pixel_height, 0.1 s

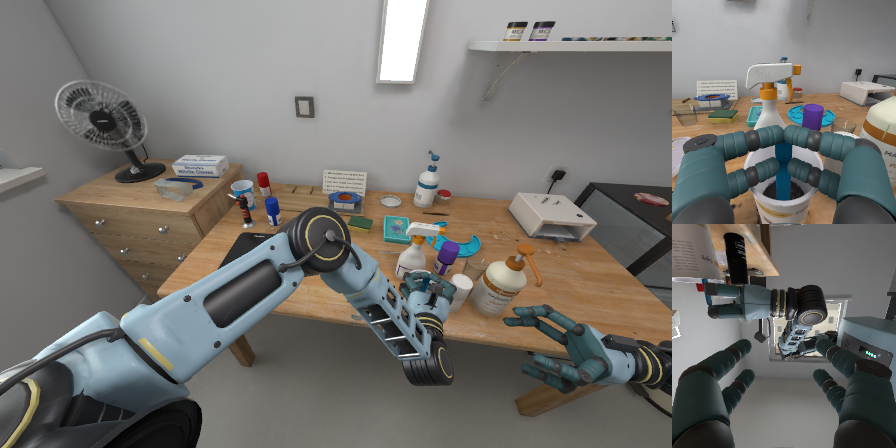R 330 402 175, -97 0 22, -22 0 -97, 66, tips 19 -41 131, 19 41 131, -19 41 131, -19 -42 131. L 232 466 361, 32 9 94, 95 0 -32, 0, tips 19 7 108, 19 -7 107, -19 -12 109, -19 11 108. Base. Head 23 39. Camera 619, 0 63 78, 100 0 0

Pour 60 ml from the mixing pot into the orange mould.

R525339217500500500501t500499500r500500500 L431269153500500500500t500501500i500499501m500503498r500498499 B500500500 E500500
